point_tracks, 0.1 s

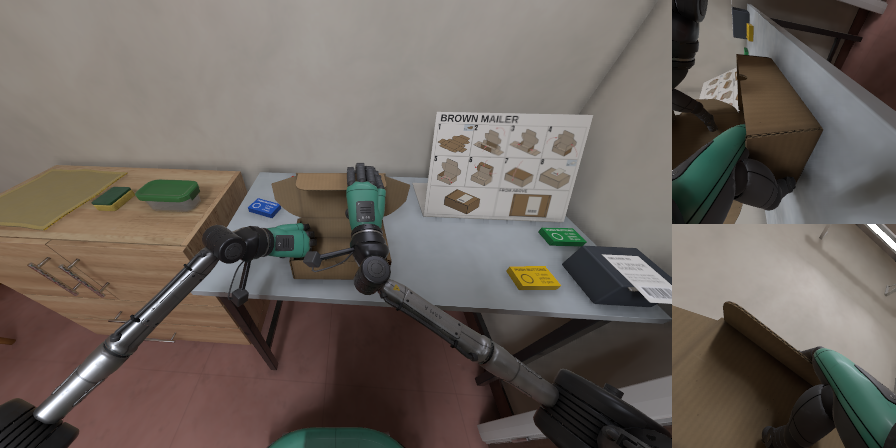R 41 -79 526, -1 -36 93, -2 -93 -36, 69, tips 15 5 124, 21 91 125, 4 88 125, -13 89 122, -27 94 107. L -96 59 591, -1 5 100, -100 0 -1, 3, tips 14 -37 124, 21 -55 124, 4 -55 123, -12 -56 121, -27 -58 109. Base. Head 0 34. Camera 470, 0 -73 -69
0: (357.7, 203.7, 0.413)
1: (352.3, 207.7, 0.542)
2: (352.6, 170.1, 0.510)
3: (0.015, 0.005, 0.124)
4: (0.021, 0.091, 0.125)
5: (0.004, 0.088, 0.125)
6: (-0.013, 0.089, 0.122)
7: (-0.027, 0.094, 0.107)
10: (290.2, 248.3, 0.471)
11: (294.2, 245.4, 0.591)
12: (303.1, 245.4, 0.591)
13: (0.014, -0.037, 0.124)
14: (0.021, -0.055, 0.124)
15: (0.004, -0.055, 0.123)
16: (-0.012, -0.056, 0.121)
17: (-0.027, -0.058, 0.109)
base: (0.000, 0.000, 0.000)
head: (-0.002, 0.601)

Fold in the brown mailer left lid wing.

0: (359.3, 194.9, 0.389)
1: (353.0, 201.6, 0.517)
2: (353.6, 161.6, 0.485)
3: (0.015, 0.004, 0.124)
4: (0.021, 0.089, 0.125)
5: (0.004, 0.089, 0.125)
7: (-0.027, 0.091, 0.108)
10: (290.7, 254.1, 0.483)
11: (295.2, 249.2, 0.602)
12: (302.7, 249.2, 0.603)
13: (0.020, -0.073, 0.105)
14: (0.020, -0.037, 0.116)
15: (0.004, -0.050, 0.121)
16: (-0.011, -0.052, 0.119)
